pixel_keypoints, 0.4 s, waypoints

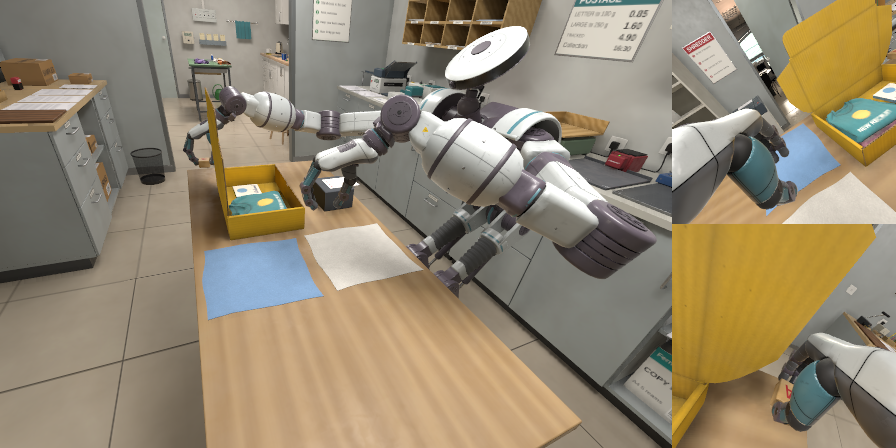R -511 -247 1220, -11 87 48, -96 3 -27, 35, tips 22 31 153, 30 86 154, 6 87 154. L -25 -58 767, -23 82 53, 94 5 33, 43, tips 21 -26 153, 30 -90 155, 5 -90 155. Base. Camera 525, 7 -85 -52

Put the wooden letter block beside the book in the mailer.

R399333510406380512396381505t502521495i500486496m500494498 L500394500502464502475461498t500499500i500499500m500501500 B500500500
